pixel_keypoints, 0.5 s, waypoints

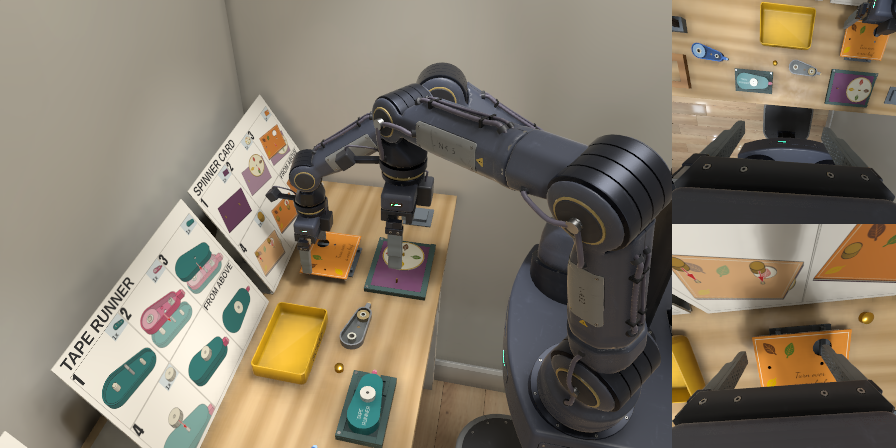R -49 62 1365, 4 77 64, 25 -63 74, 106. L 106 20 964, 5 77 63, 25 -62 74, 110. Base. Camera 955, -5 -77 -63

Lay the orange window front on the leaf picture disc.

R475488509471576508486522508 L566426500 B500500500
